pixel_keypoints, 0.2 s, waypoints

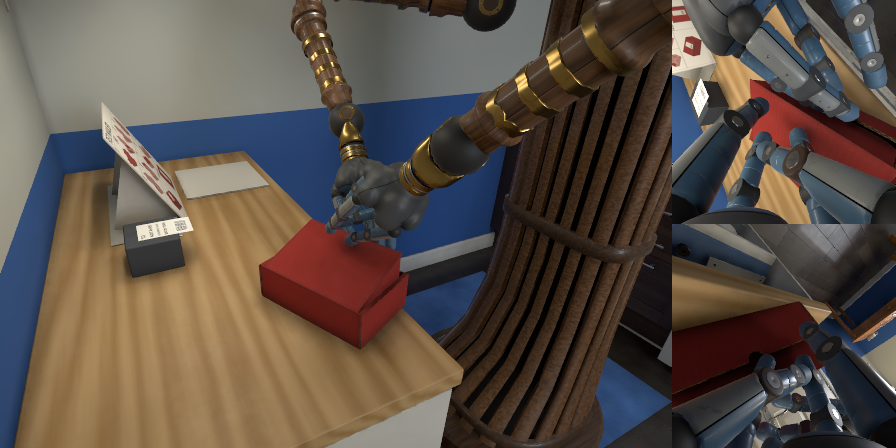R 77 34 857, 19 94 -27, 20 -31 -93, 0, tips 0 28 160, 32 5 190, 0 34 189, -32 3 189. L 32 1 790, -50 39 78, 84 1 54, 0, tips 0 -28 160, 32 -5 189, -1 -37 191, -26 -2 189. Base. Camera 1382, 1 -89 -46

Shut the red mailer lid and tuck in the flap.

R526442503536522503539518503t500500499i500500500m500498499r495504501 L552459501520499502511499502t500499499i500500500m500503500r487503502 B500500500
